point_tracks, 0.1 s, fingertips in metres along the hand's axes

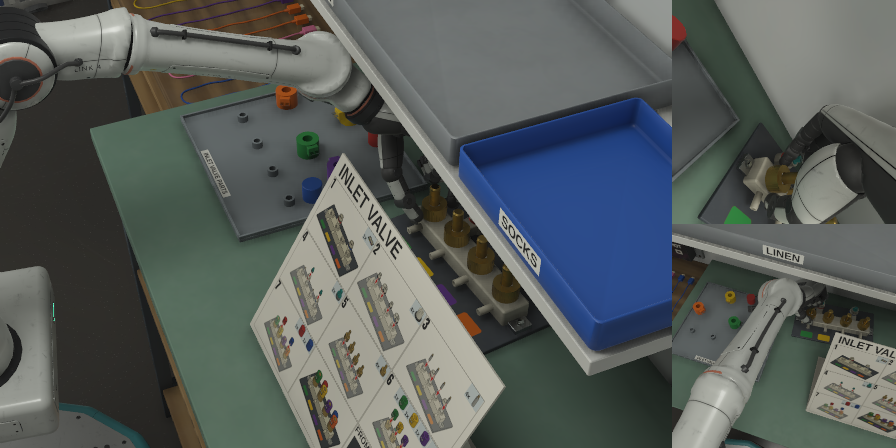R 148 -31 1615, 23 92 33, 88 -34 32, 25, tips 20 34 176, 22 98 178, 9 62 99, -14 56 88, -30 55 80. Base. Camera 1130, -3 -74 -68
0: (416.1, 127.5, 1.576)
1: (419.9, 207.5, 1.607)
2: (445.4, 197.6, 1.622)
3 thumb: (0.020, 0.034, 0.176)
4 index: (0.022, 0.098, 0.178)
5 middle: (0.009, 0.062, 0.099)
6 ring: (-0.014, 0.056, 0.088)
7 little: (-0.030, 0.055, 0.080)
base: (0.000, 0.000, 0.000)

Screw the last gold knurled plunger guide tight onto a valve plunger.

0: (411.7, 128.8, 1.569)
1: (421.2, 208.0, 1.604)
2: (444.0, 195.3, 1.623)
4 index: (0.021, 0.098, 0.178)
5 middle: (0.009, 0.063, 0.101)
6 ring: (-0.014, 0.056, 0.091)
7 little: (-0.030, 0.055, 0.082)
